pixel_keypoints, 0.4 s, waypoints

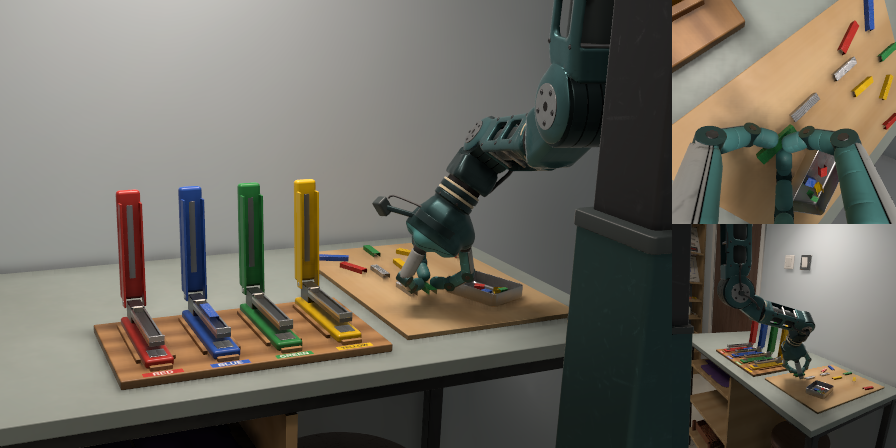R 134 91 1398, -16 76 63, 70 -36 61, 9, tips 0 -16 137, 6 3 135, -13 7 137. Base. Camera 473, 3 -97 -25

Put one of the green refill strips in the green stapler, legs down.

R530478423500567435511557433t500501499i500501500m503498498 B500500500
